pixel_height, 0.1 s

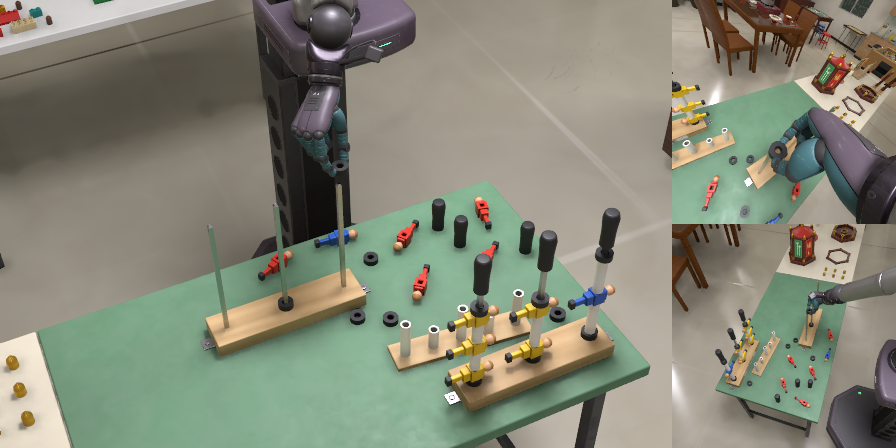R -44 1141 1389, 26 95 -17, -55 0 -84, 14, tips 15 26 124, 15 65 126, 7 45 63, -10 43 56, -22 42 51. Base. Camera 1464, -3 68 73, 100 4 0

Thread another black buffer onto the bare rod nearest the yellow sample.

R321163323500505501486t501508498i501492498m500500501r500500500l501499501 B500500500
